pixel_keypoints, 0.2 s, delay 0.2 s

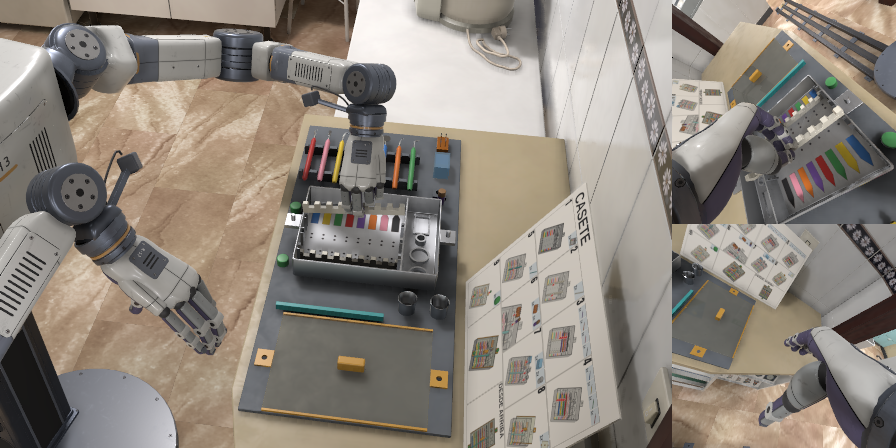R -205 122 1020, -2 71 71, 94 25 -22, 96, tips 15 -12 123, 21 106 124, 4 106 125, -13 107 122, -28 104 102. L 36 -36 1438, 6 64 76, 18 -76 63, 3, tips 15 -39 124, 22 -58 125, 4 -56 123, -9 -33 68, -19 -35 61. Base. Camera 1078, 2 -71 -71

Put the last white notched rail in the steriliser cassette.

R329545500 L517398504520463502519473505t501487495i499506498m500506497r500500499l501500500
